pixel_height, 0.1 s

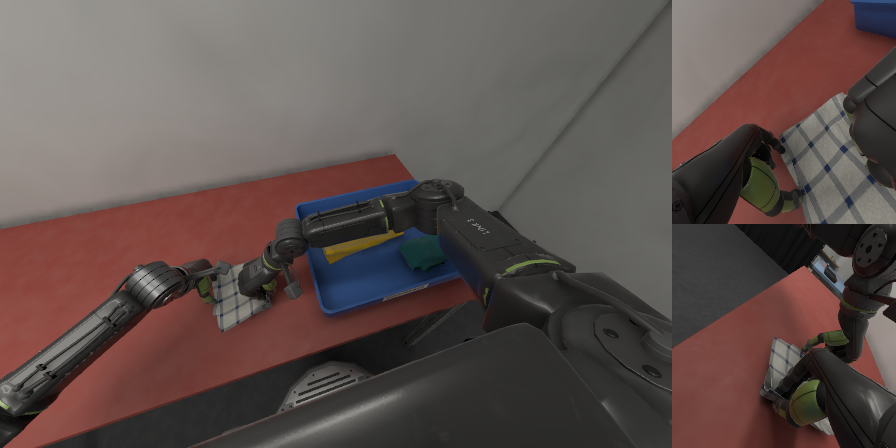R -186 581 225, 0 100 0, -95 0 -30, 1, tips 13 32 124, 19 48 125, 5 48 126, -13 47 122, -28 49 109. L -329 588 246, 3 99 -12, 34 -12 -93, 37, tips 15 -12 124, 15 -84 125, 7 -44 74, -10 -40 66, -21 -39 59. Base. Camera 608, 0 78 62, 100 0 0

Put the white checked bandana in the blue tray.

R263295026500500500499t504521493i501490495m500493497r500500500l500500500 L212289016507498503501t500500500i500498500m500500499r500500500l500500500 B500500500
